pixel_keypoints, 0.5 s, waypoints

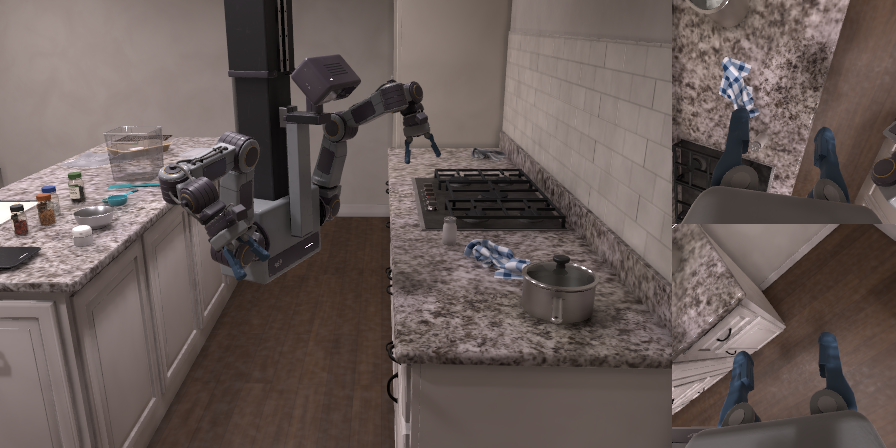R -173 84 1251, 60 80 5, -45 39 -80, 72. L 245 -191 1715, 21 98 4, -96 20 19, 72. Base. Camera 701, -2 -95 -32

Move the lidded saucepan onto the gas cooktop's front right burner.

R381490500428545500403574500 L576336500569404500601393500 B517446322
